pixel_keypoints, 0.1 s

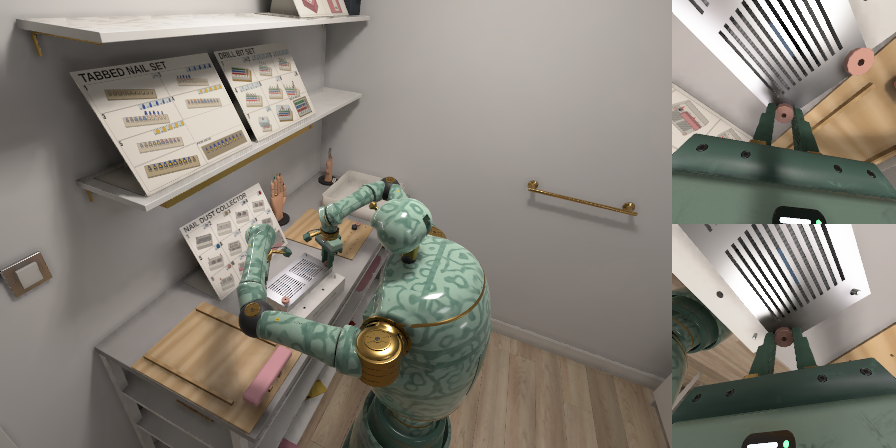R -33 144 1347, -7 83 55, -58 -48 66, 24. L -250 212 1216, -7 84 54, 7 55 -83, 24. Base. Camera 971, 7 -83 -55

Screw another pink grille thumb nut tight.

R492517500491560500490551499 L425550500424596504429586496 B500500500
